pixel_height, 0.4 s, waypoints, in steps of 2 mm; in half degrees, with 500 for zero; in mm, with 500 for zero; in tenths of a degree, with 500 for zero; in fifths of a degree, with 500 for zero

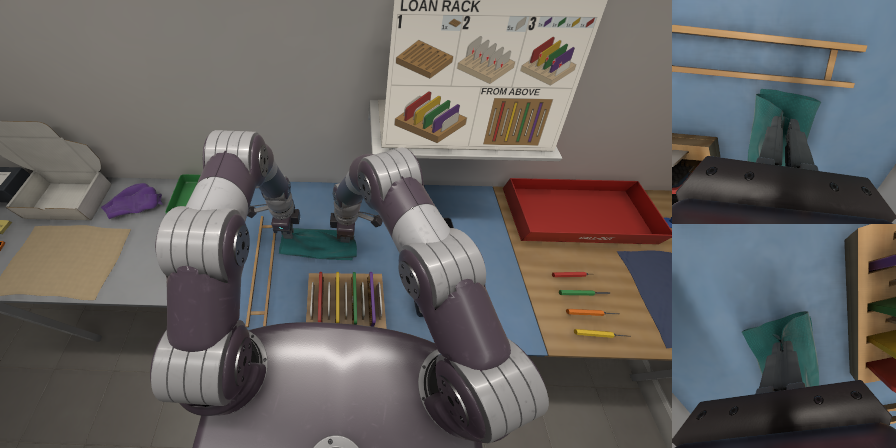R 30 816 471, 0 100 1, -7 1 -100, 2. L -152 813 487, 1 100 0, 8 0 100, 11. Base. Head 5 57. Camera 1678, 0 84 54, 100 0 0

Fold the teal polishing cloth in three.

R344236429500500500502 L288231431500500500494 B500500500 E501500
